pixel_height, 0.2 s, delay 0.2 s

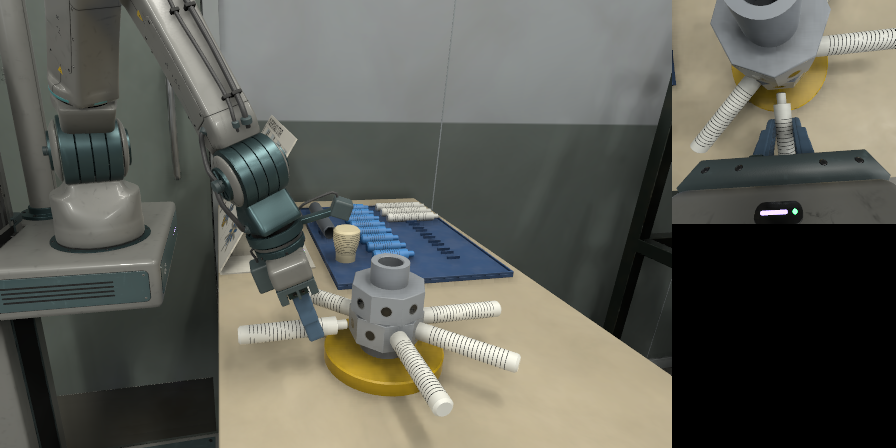R -20 325 523, 33 94 9, 24 1 -97, 23. Base. Camera 391, 1 33 94, 100 -4 0

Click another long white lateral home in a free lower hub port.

R316322066500500500478 B500500500
